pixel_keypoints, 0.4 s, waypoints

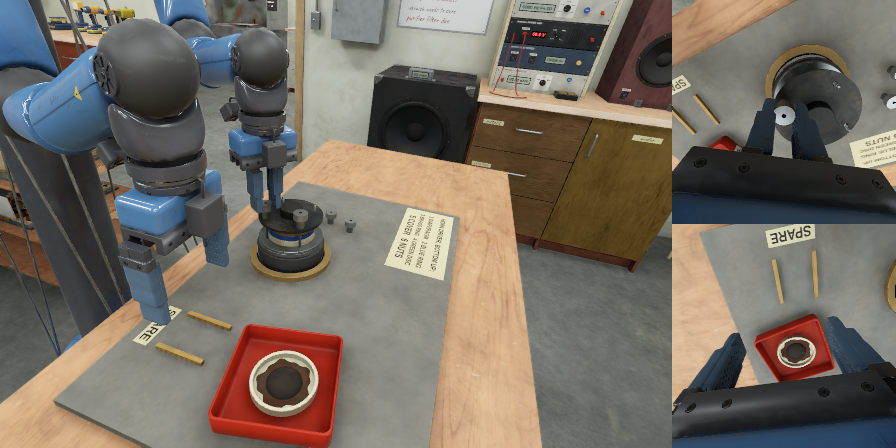R -167 64 415, -7 85 52, 33 -47 81, 94. L -119 -38 619, -7 85 52, 81 -26 53, 23. Base. Camera 1287, 7 -85 -52

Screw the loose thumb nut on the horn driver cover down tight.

R336440502316633500383543501 L427362500435467478425463522 B500501500
